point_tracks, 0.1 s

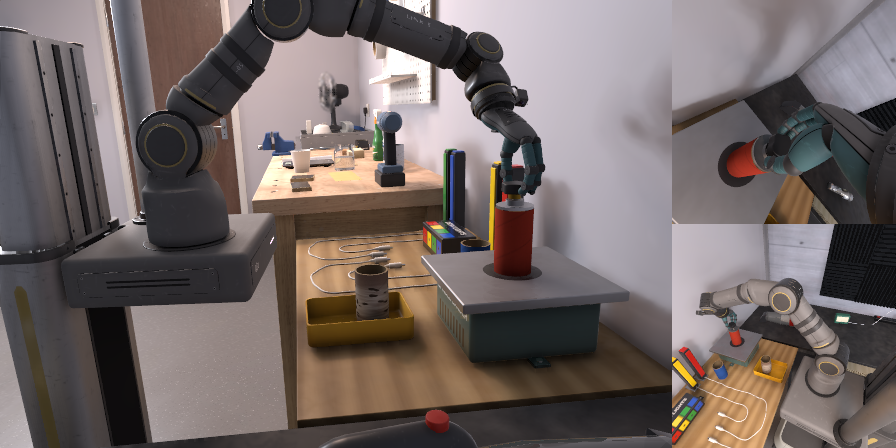R 270 -59 709, 5 97 24, 23 23 -95, 37, tips 13 16 104, 18 64 105, 3 66 105. Base. Camera 365, -5 -97 -24
0: (520.6, 100.0, 0.680)
1: (506.0, 180.5, 0.736)
2: (528.6, 186.2, 0.682)
3: (0.013, 0.016, 0.104)
4: (0.018, 0.064, 0.105)
5: (0.003, 0.066, 0.105)
base: (0.000, 0.000, 0.000)

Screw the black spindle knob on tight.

0: (519.0, 99.5, 0.682)
1: (493.6, 181.1, 0.732)
2: (538.0, 184.2, 0.690)
3: (0.013, 0.010, 0.104)
4: (0.018, 0.068, 0.105)
5: (0.004, 0.069, 0.105)
